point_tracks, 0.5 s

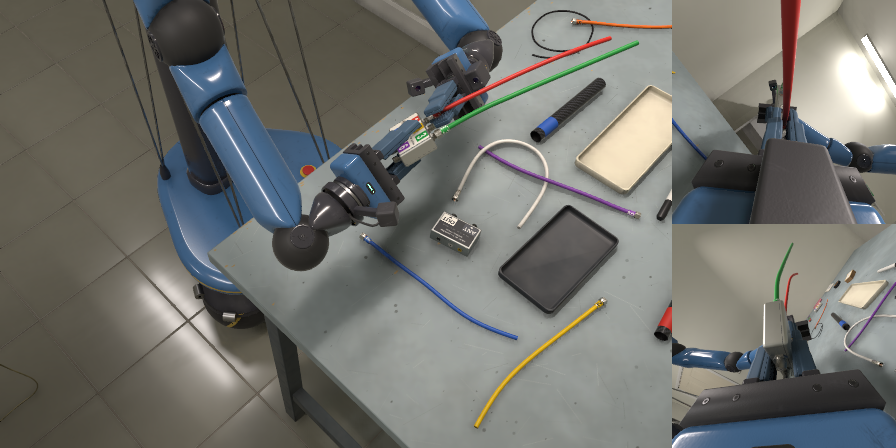R 111 -122 939, 71 -66 26, 54 74 39, 24. L 148 -159 959, -41 58 -70, -54 -78 -32, 10. Base. Camera 932, -1 -56 -83
0: (354.2, 191.5, 0.908)
1: (406.1, 124.1, 0.931)
2: (421.6, 148.9, 0.948)
10: (461.2, 77.3, 1.044)
11: (432.6, 103.9, 0.954)
12: (443.1, 121.4, 0.964)
base: (0.000, 0.000, 0.000)

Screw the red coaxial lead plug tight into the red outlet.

0: (354.4, 191.1, 0.909)
1: (410.2, 130.1, 0.935)
2: (417.6, 141.7, 0.944)
10: (460.8, 77.8, 1.043)
11: (430.5, 100.6, 0.952)
12: (444.6, 124.5, 0.965)
